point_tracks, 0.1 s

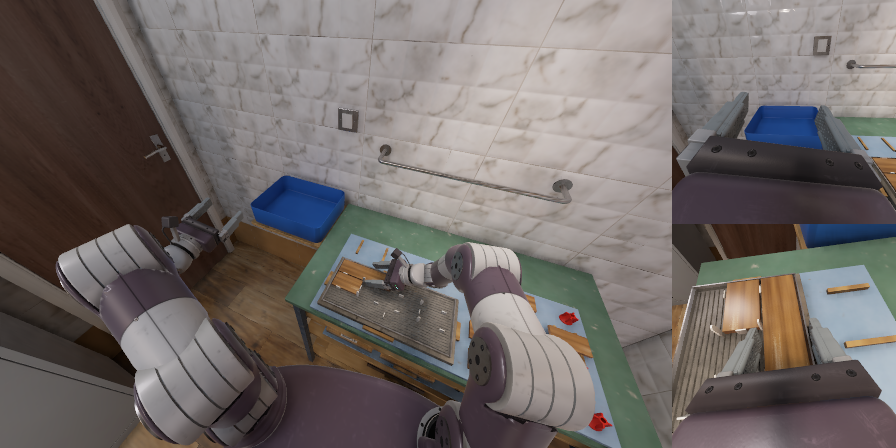R 136 182 814, -71 14 69, 43 -70 58, 68. L -326 -40 648, 34 -71 62, 92 37 -8, 94. Base. Camera 757, 0 -72 -70
0: (402.6, 273.7, 0.731)
1: (368.2, 283.3, 0.789)
2: (376.2, 263.4, 0.839)
10: (191.4, 240.4, 0.573)
11: (239.6, 216.4, 0.643)
12: (204.9, 201.9, 0.653)
base: (0.000, 0.000, 0.000)

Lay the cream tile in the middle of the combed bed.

0: (405.6, 270.2, 0.717)
1: (370.3, 280.3, 0.774)
2: (378.3, 260.3, 0.825)
10: (191.4, 240.5, 0.573)
11: (239.6, 216.5, 0.643)
12: (204.8, 201.9, 0.652)
